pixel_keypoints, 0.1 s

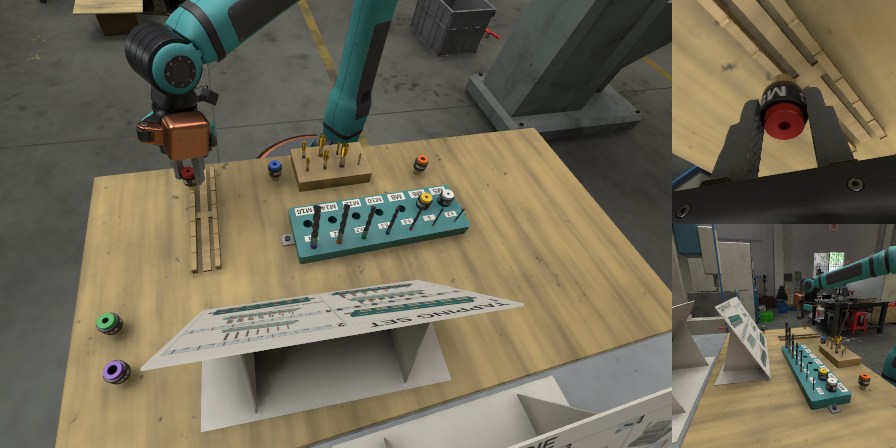R -291 -98 674, -15 67 73, 97 25 -3, 32. Camera 627, 11 -55 -83

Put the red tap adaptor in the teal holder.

R385347504387425503397429504
